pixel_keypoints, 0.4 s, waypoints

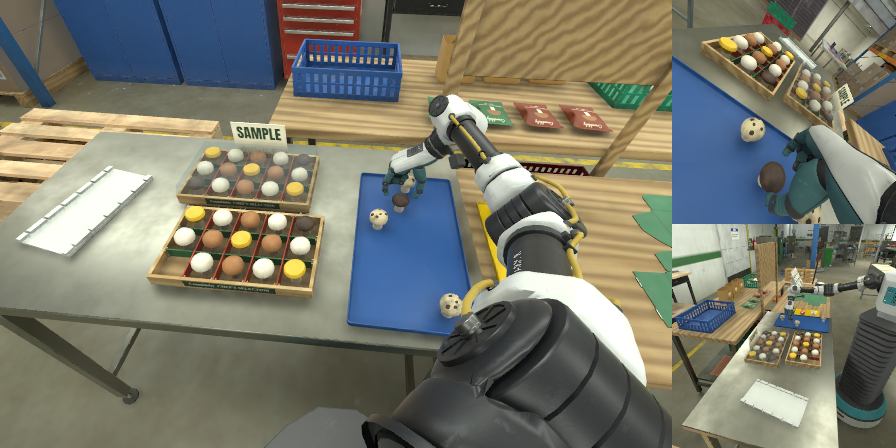R 166 -80 838, -1 68 73, -99 -12 9, 38, tips 15 10 124, 15 83 126, 6 44 74, -10 40 66, -21 39 59. Base. Head -43 46. Camera 1471, 1 -68 -73

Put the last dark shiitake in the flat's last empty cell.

R570404519572462517552459516t500506500i500492500m500500500r500500500l501500499 B500500500 E501500
